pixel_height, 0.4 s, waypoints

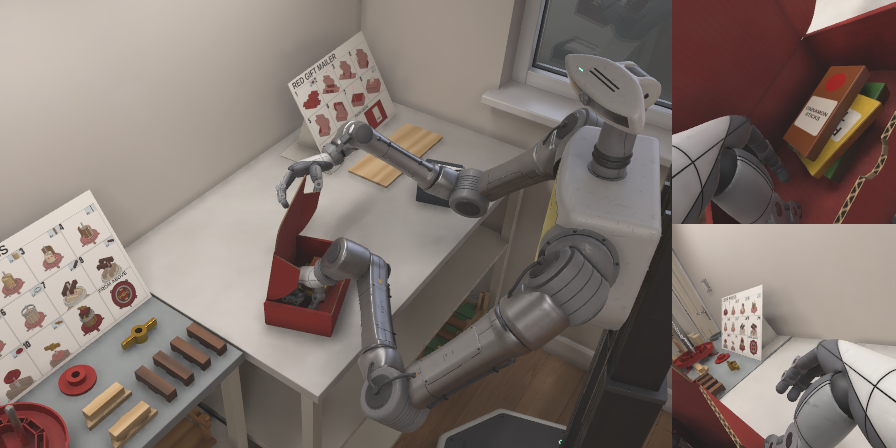R -84 1108 1403, -15 58 -80, -98 0 18, 47, tips 14 21 134, 25 84 136, 6 84 135, -11 85 132. L -67 1238 1164, -11 98 -15, 82 0 -57, 12, tips 15 -30 134, 16 -70 135, 7 -47 80, -11 -43 71. Base. Camera 1257, 1 64 77, 100 -1 0

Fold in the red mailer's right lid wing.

R296214149499507500492t500503501i500494500m500495500r500495500 L302311007500500500503t500500501i499494501m500500500r500500500
